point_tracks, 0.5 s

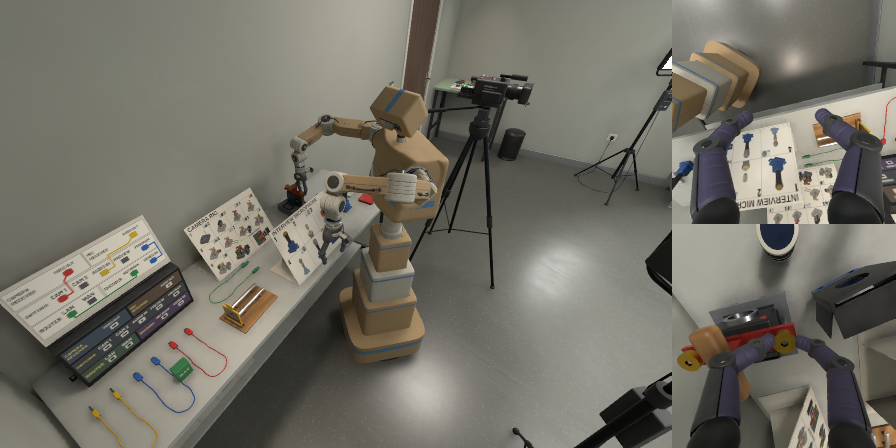R -201 -190 1887, 1 78 63, 57 51 -64, 19, tips 0 -18 145, 0 18 146. L -9 116 1187, 0 78 63, -70 45 -55, 73, tips 0 45 146, 0 -45 147. Base. Camera 2033, 0 -78 -63
0: (299.7, 173.6, 1.812)
1: (299.6, 189.8, 1.900)
2: (302.9, 192.7, 1.875)
3: (0.000, -0.018, 0.145)
4: (0.000, 0.018, 0.146)
10: (332.3, 229.4, 1.112)
11: (323.5, 260.3, 1.162)
12: (341.2, 247.9, 1.213)
13: (0.000, 0.045, 0.146)
14: (0.000, -0.045, 0.147)
base: (0.000, 0.000, 0.000)

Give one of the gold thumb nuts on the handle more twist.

0: (299.7, 173.7, 1.811)
1: (299.1, 189.4, 1.903)
2: (303.3, 193.2, 1.871)
3: (0.000, -0.023, 0.146)
4: (0.000, 0.023, 0.146)
10: (332.4, 229.6, 1.112)
11: (323.6, 260.5, 1.161)
12: (341.3, 248.0, 1.213)
